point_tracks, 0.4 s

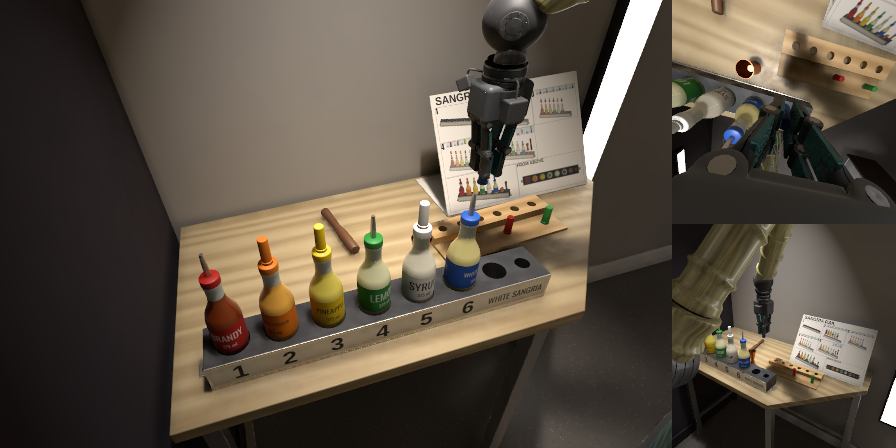R 267 -108 701, 6 78 62, 96 -21 18, 10. Camera 623, -6 -79 -61
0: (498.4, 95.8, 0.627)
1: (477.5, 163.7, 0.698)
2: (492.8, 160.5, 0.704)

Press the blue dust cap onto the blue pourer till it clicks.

0: (492.2, 80.0, 0.552)
1: (472.5, 157.5, 0.623)
2: (483.9, 155.2, 0.627)
